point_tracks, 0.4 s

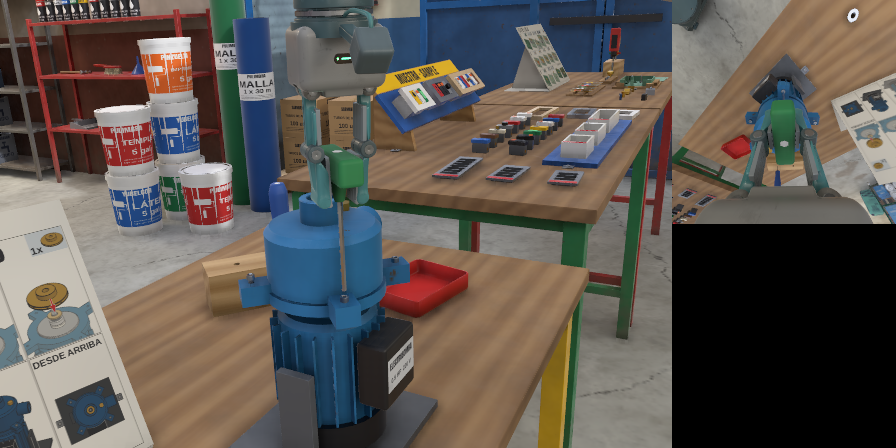R 3 -33 550, 3 94 33, -95 13 -28, 20. Base. Camera 451, -5 -95 -31
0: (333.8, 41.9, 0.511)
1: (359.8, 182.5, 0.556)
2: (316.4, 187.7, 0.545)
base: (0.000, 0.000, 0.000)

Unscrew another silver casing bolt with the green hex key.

0: (327.4, 42.4, 0.511)
1: (348.9, 188.0, 0.540)
2: (323.7, 182.5, 0.561)
